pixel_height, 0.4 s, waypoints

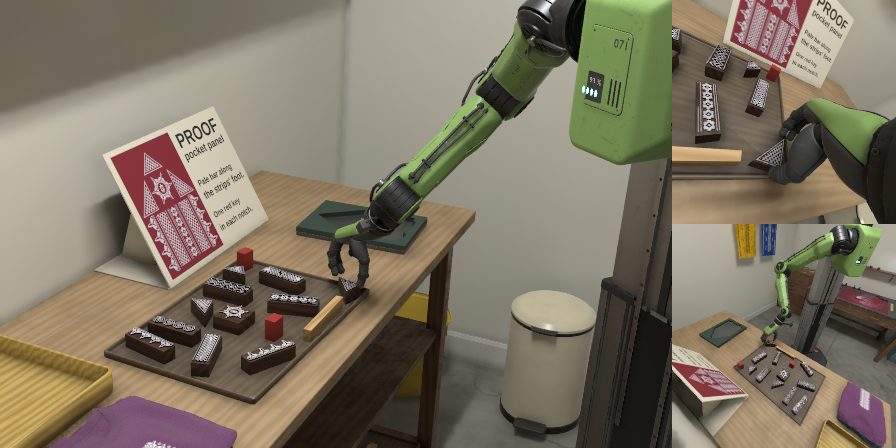R 54 802 1659, -2 100 1, -64 -2 77, 52, tips 15 13 124, 24 80 125, 6 81 125, -10 40 66. Base. Camera 854, 1 39 92, 100 -3 0

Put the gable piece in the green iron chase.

R348275050500500500501t500499500i500500500m500500500r500500500 B500500500
